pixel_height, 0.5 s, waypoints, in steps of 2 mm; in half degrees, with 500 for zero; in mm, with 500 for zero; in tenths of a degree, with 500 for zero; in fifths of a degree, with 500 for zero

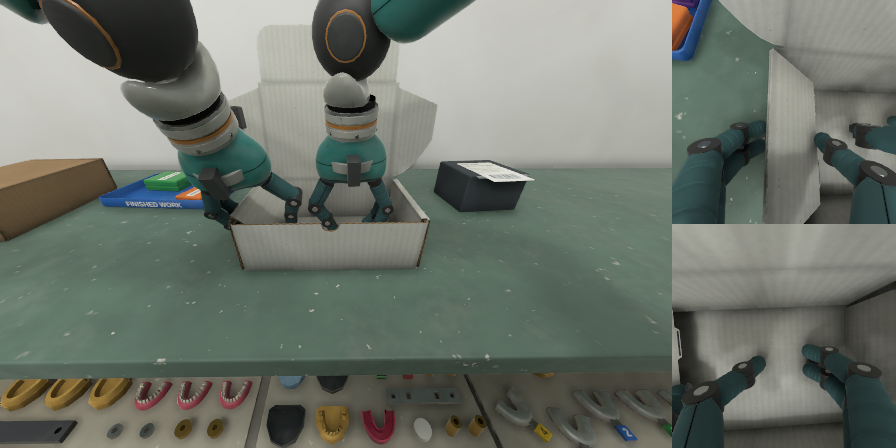R 24 181 314, 4 97 22, 100 -5 3, 39, tips 0 -29 145, 12 27 147, -12 28 147. L -110 159 295, 6 87 49, 100 -7 -2, 51, tips 0 42 145, 12 -26 147, -12 -27 146. Base. Head 0 30. Camera 1062, 0 50 87, 100 0 0

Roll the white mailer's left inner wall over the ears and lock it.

R351230435499500499504t500496502i500500500m500501501 L258221448509494510491t500500500i500509500m500509500 B500500500
